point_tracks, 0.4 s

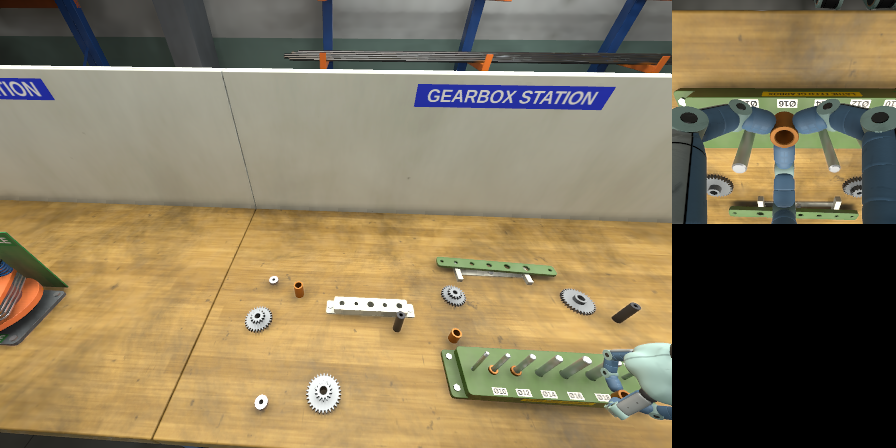R 488 303 453, 0 75 66, -84 -36 41, 16, tips 0 -16 131, 15 8 131, -14 8 131. Base. Camera 645, 0 -75 -66
0: (678.3, 372.6, 0.373)
1: (632.1, 405.5, 0.445)
2: (605.0, 392.1, 0.460)
3: (0.000, -0.016, 0.131)
4: (0.015, 0.008, 0.131)
5: (-0.014, 0.008, 0.131)
base: (0.000, 0.000, 0.000)

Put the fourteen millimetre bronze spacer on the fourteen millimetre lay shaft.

0: (621.8, 322.5, 0.404)
1: (581.6, 358.5, 0.479)
2: (567.5, 351.9, 0.488)
3: (0.000, -0.009, 0.127)
4: (0.005, 0.003, 0.125)
5: (-0.004, 0.002, 0.124)
